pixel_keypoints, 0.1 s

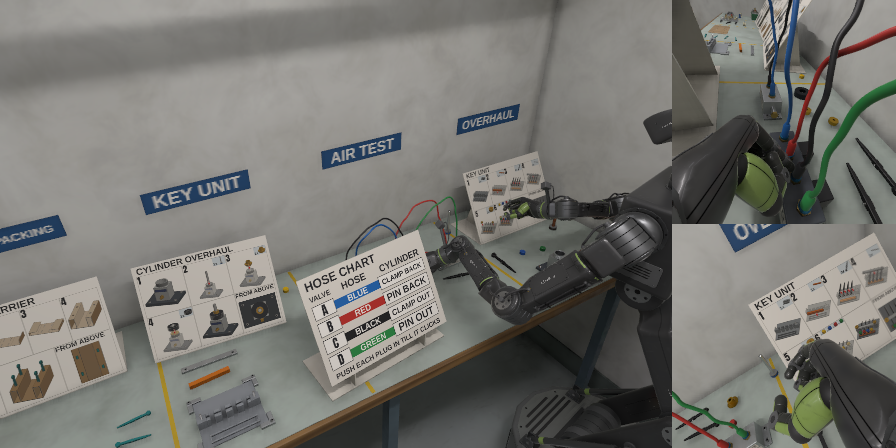R 615 -40 1630, -83 37 43, 21 -50 84, 12, tips 17 28 107, 17 66 108, 6 44 74, -10 40 66, -21 39 60. L 260 158 1603, -33 31 89, 85 -31 43, 0, tips 21 -44 80, 18 -45 123, 7 -43 75, -10 -40 66, -22 -39 60. Base. Camera 1055, -5 -85 -52

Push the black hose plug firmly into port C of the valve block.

R698464500665485503664480497t500500500i500500500m500500500r500500500l500500500 L588544492572555492568558492t500500500i500501500m500500500r500500500l500500501 B500500500
